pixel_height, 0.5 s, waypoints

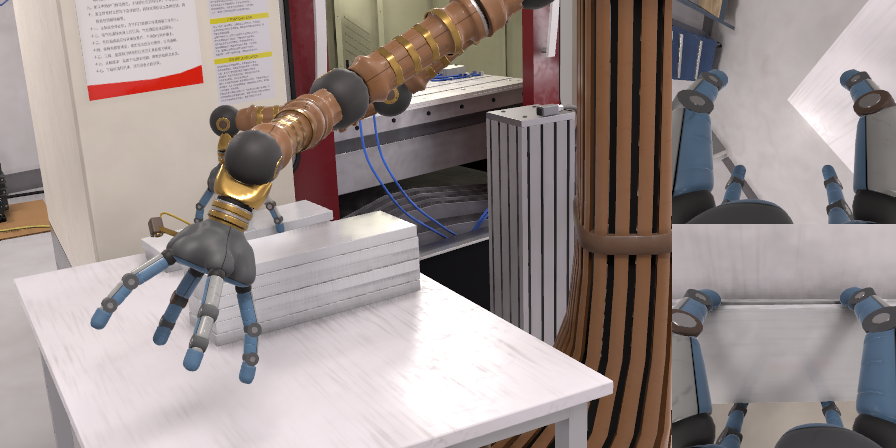R -305 701 2316, 0 100 0, -97 0 26, 195, tips 0 -116 173, 112 -7 175, -6 108 177, -108 9 177. L -256 521 1185, -43 82 -38, -37 22 90, 195, tips 0 110 179, 110 0 179, 0 -110 179, -110 0 179. Camera 747, -2 29 96, 100 7 0

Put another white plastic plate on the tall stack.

R235216077500500500494t499517505i476507507m506474506r527491506 L176345225
